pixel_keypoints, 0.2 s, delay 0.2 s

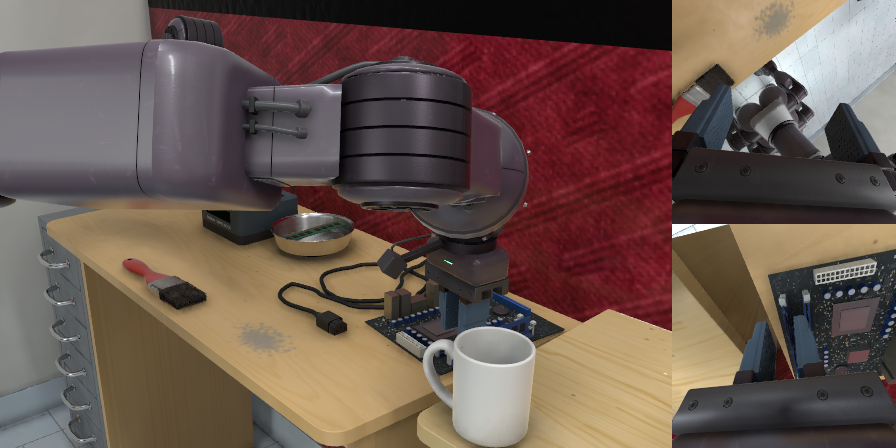R 159 122 917, 1 94 33, -51 -28 81, 22. L -176 -97 1039, 18 96 -20, 2 -20 -98, 94. Camera 488, -2 -94 -34

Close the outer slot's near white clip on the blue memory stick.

R621471484638627467596592503 L363279500
